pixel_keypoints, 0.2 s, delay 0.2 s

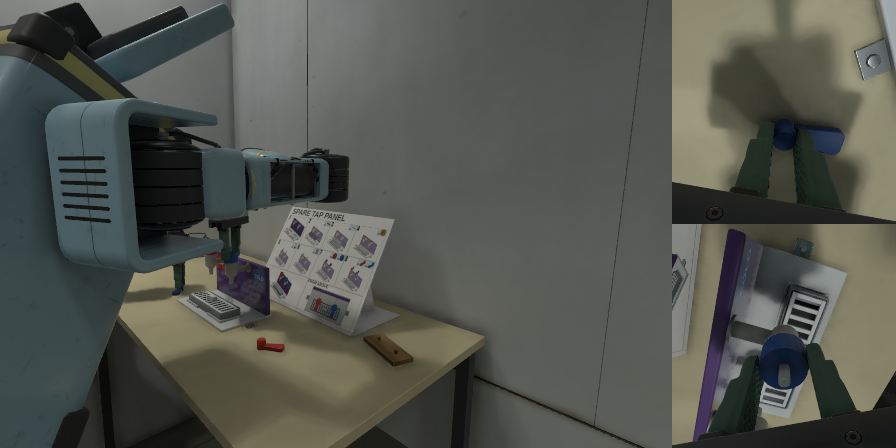R -272 76 920, -1 99 14, -28 13 -95, 36. L -496 188 1132, -1 99 13, 11 13 -98, 18. Base. Camera 376, 1 -99 -14

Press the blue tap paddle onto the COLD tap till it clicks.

R393473499401538506386547492 L342531500343588508345585492 B500500500
